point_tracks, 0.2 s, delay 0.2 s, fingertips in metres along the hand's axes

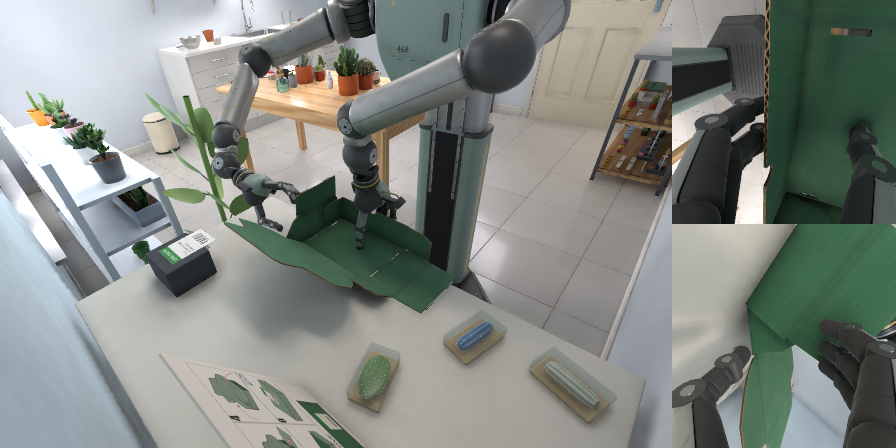R -130 -28 923, 76 59 -27, 55 -81 -19, 67, tips 0 -43 145, 23 42 147, 0 42 147, -23 43 147. L 112 3 927, 26 67 70, -67 64 -38, 64, tips 0 77 144, 23 -19 149, 0 -5 145, -23 -22 147. Base. Camera 1386, -9 -81 -58
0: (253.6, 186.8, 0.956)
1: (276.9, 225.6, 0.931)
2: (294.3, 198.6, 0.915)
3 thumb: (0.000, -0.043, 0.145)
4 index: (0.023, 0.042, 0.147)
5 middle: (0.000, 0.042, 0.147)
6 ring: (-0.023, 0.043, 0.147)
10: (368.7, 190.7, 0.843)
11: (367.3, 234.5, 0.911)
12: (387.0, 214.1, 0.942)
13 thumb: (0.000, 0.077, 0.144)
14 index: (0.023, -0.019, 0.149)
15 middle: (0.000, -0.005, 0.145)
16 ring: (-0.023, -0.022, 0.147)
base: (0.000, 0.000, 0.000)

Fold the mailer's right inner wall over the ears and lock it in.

0: (250.5, 205.9, 0.921)
1: (283.1, 240.8, 0.904)
2: (297.3, 210.1, 0.899)
6 ring: (-0.023, 0.042, 0.147)
10: (368.3, 196.1, 0.847)
11: (370.9, 236.0, 0.922)
12: (386.8, 218.1, 0.945)
13 thumb: (0.000, 0.065, 0.148)
14 index: (0.023, -0.020, 0.149)
15 middle: (0.000, 0.001, 0.142)
